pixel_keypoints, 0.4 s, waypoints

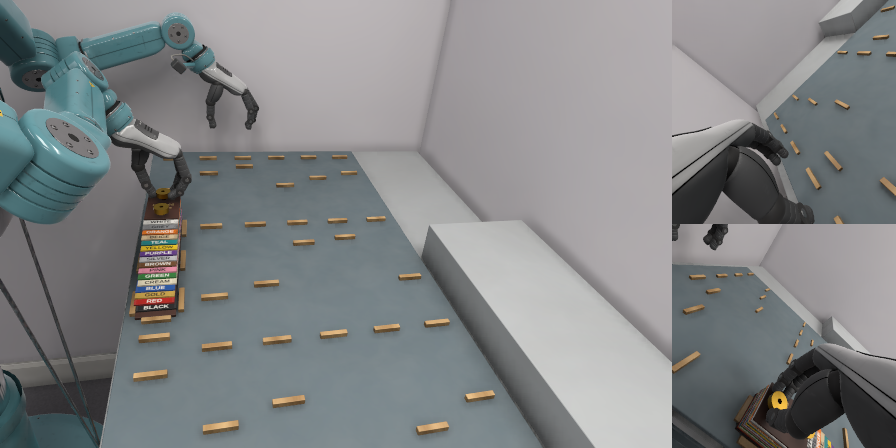R -311 -60 853, -10 84 53, 98 -3 22, 18, tips 14 31 124, 23 63 125, 7 63 125. L -246 -237 1112, -10 84 53, -96 5 -26, 66, tips 15 -7 124, 21 -87 126, 4 -87 125. Base. Camera 512, 10 -85 -52

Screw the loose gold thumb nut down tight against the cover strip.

R319354500320449502333449497t504506499i500497499m500499499 L394271500378348501412348499t500500500i500500500m500500500 B500500500
